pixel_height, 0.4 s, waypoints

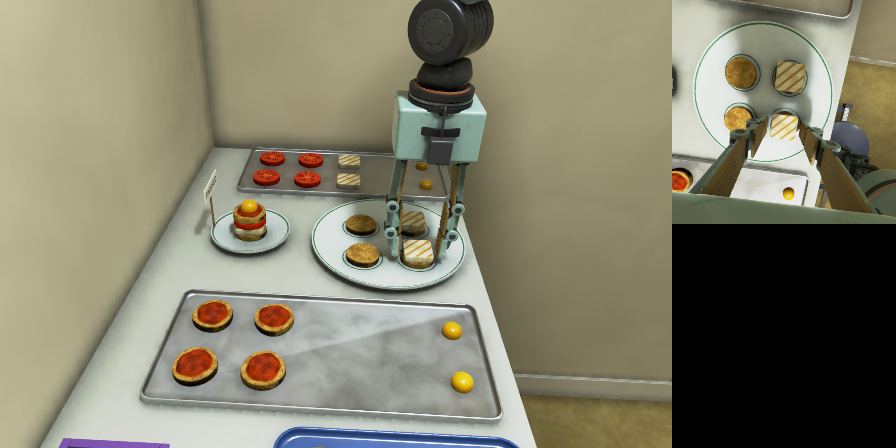R 152 476 677, 0 100 0, 100 0 -4, 63. Camera 521, 2 55 83, 100 -3 0

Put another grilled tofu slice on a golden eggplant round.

R417224068
